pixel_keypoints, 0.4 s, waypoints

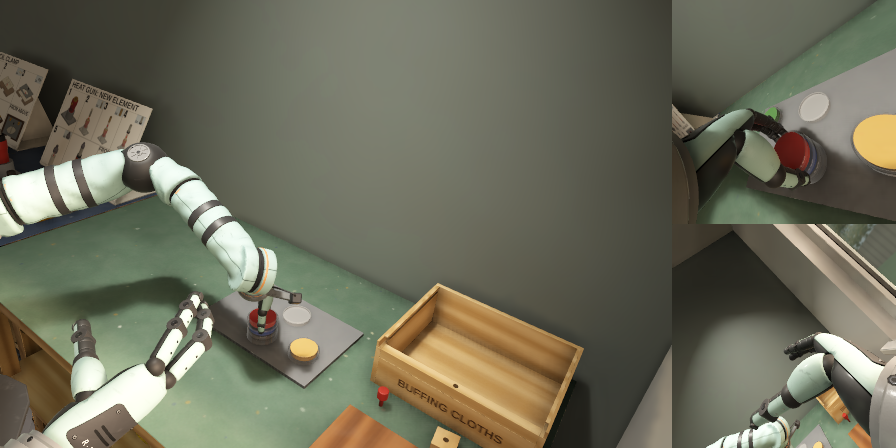R -169 80 428, -17 -60 78, 98 -20 5, 81, tips 13 -10 103, 18 89 104, 3 90 105. L -145 186 995, -10 88 47, 0 47 -88, 54, tips 13 -6 105, 18 -73 105, 3 -73 105. Base. Camera 693, 10 -88 -46

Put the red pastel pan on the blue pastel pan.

R279836499246656500362619500 L429566503419654511434629495t503464492i499523496m501513498 B500500500
